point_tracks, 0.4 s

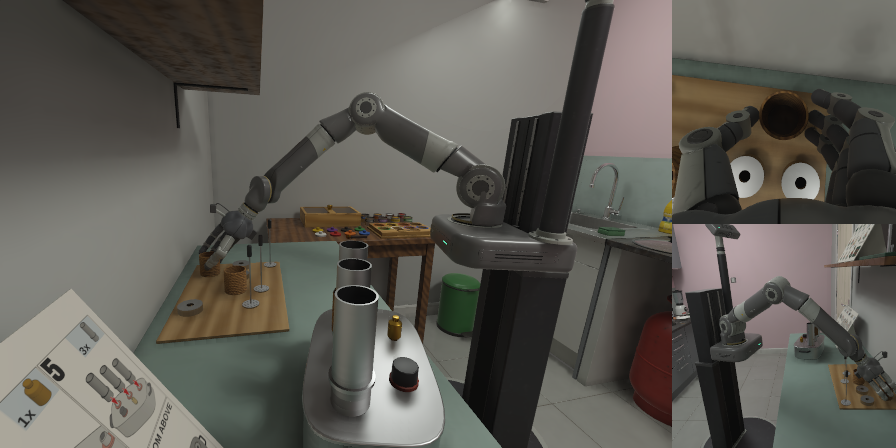R -397 109 995, -62 79 0, -30 -24 92, 67, tips 0 -46 175, 30 44 178, 0 44 178, -30 44 178. Base. Camera 419, 4 -97 -24
0: (233.7, 227.7, 0.995)
1: (209.7, 262.1, 0.955)
2: (211.4, 252.8, 1.035)
3: (0.000, -0.046, 0.175)
4: (0.030, 0.044, 0.178)
5: (0.000, 0.044, 0.178)
6: (-0.030, 0.044, 0.178)
base: (0.000, 0.000, 0.000)

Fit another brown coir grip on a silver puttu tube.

0: (234.1, 227.7, 0.996)
1: (210.4, 260.6, 0.967)
2: (211.6, 254.0, 1.025)
3: (0.000, -0.035, 0.174)
4: (0.030, 0.037, 0.178)
5: (0.000, 0.037, 0.178)
6: (-0.030, 0.037, 0.178)
